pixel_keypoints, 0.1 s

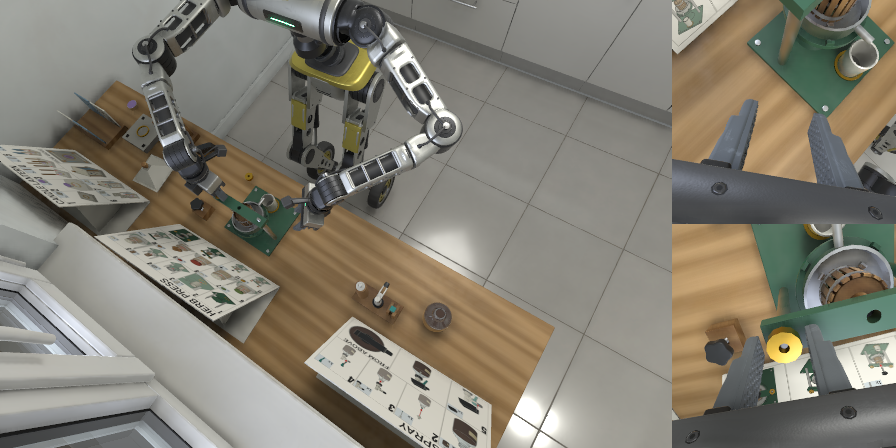R -341 -89 1102, 14 35 93, 81 50 -31, 36. L -104 -15 1073, -46 31 83, 1 -94 35, 44. Base. Camera 1128, -13 -35 -93

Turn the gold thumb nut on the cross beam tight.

R362423500375451495387453505 B500500500
